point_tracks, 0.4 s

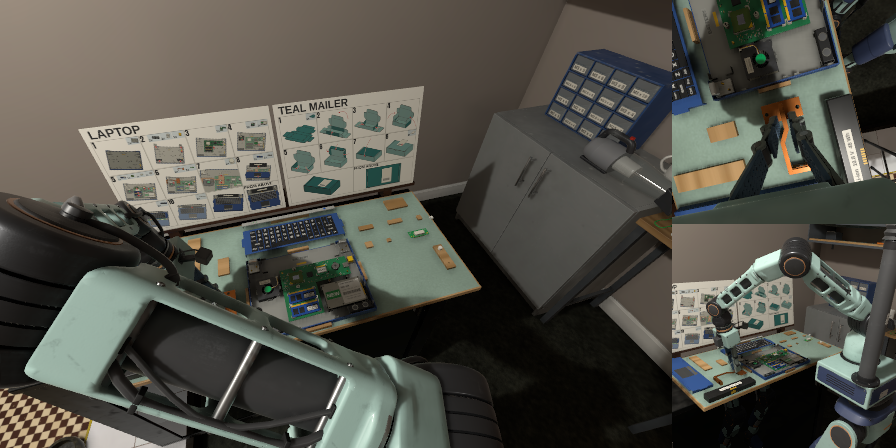R -281 177 703, 27 61 74, 27 69 -67, 18. Base. Camera 686, 0 -69 -72
0: (181.8, 273.5, 0.614)
1: (214.9, 291.7, 0.716)
2: (215.0, 305.6, 0.691)
base: (0.000, 0.000, 0.000)

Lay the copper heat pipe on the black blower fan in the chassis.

0: (183.7, 275.9, 0.621)
1: (216.2, 293.6, 0.723)
2: (216.3, 307.4, 0.698)
